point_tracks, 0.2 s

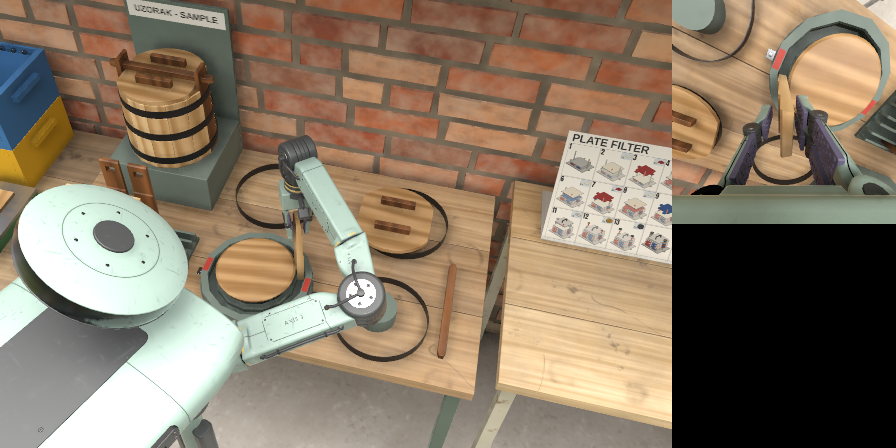R -95 8 1626, -4 67 75, -98 13 -17, 30. Base. Camera 1423, 3 -66 -75
0: (296.8, 192.5, 1.536)
1: (306.7, 225.0, 1.630)
2: (287.0, 227.6, 1.622)
base: (0.000, 0.000, 0.000)

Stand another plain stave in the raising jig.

0: (296.6, 175.5, 1.495)
1: (306.7, 209.9, 1.589)
2: (286.5, 212.5, 1.580)
